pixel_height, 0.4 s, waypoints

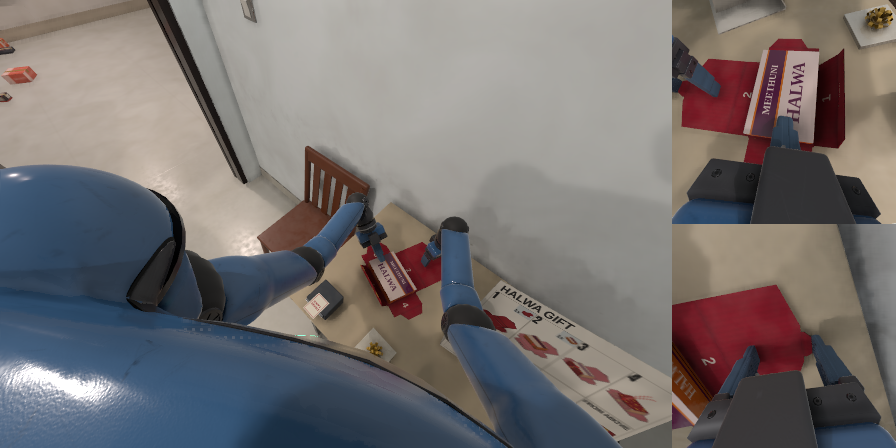R 377 847 396, 7 100 3, 91 -8 41, 76. L 165 808 380, 41 72 -56, -90 21 -39, 0. Base. Camera 866, 0 84 55, 100 0 0

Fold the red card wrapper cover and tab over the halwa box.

R431258019502500497499 L380257053501500500501 B500500500
